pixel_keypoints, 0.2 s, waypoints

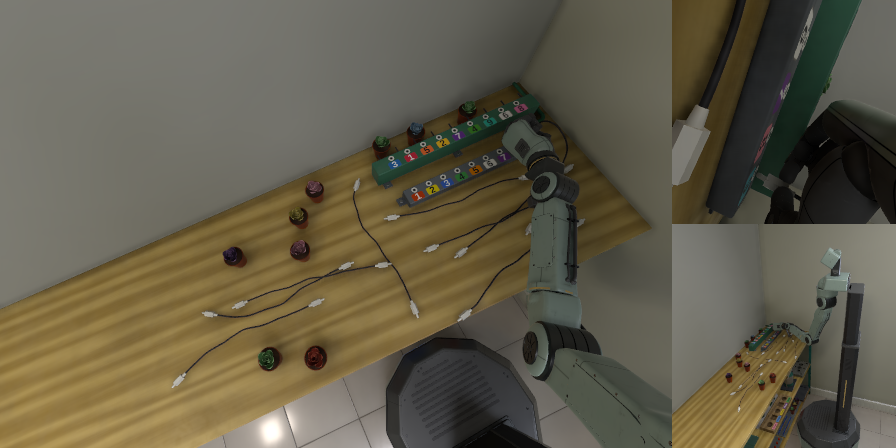R 536 -260 887, 67 -55 50, -74 -58 34, 0, tips 23 42 129, 25 66 131, 8 55 75, -13 52 67. Base. Camera 840, -11 -37 -92

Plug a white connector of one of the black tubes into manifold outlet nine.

R677386507699361505690354508t502511495i502489493m500500500r500500500 B500500500
